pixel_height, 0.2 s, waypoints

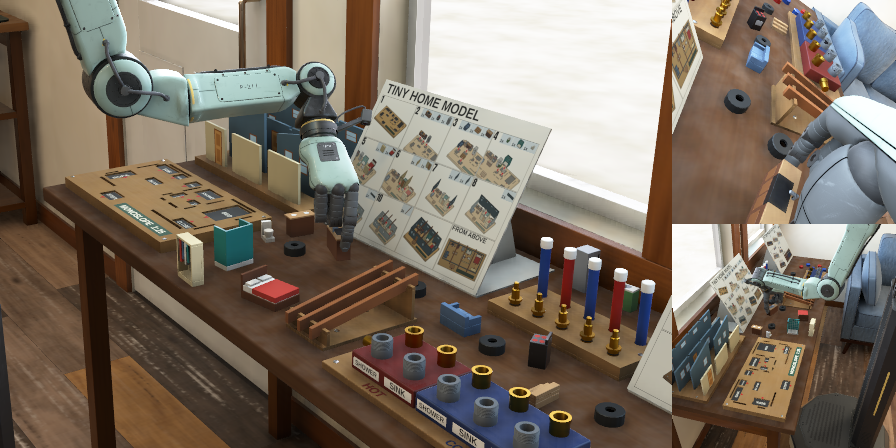R 15 672 1725, 0 100 -2, 25 -2 -97, 42, tips 19 14 149, 19 98 150, 8 52 79, -14 50 70. Base. Camera 721, 1 36 93, 100 -2 0

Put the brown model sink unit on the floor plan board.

R338232049500500500485t500511499i501490499m500500499r500501498
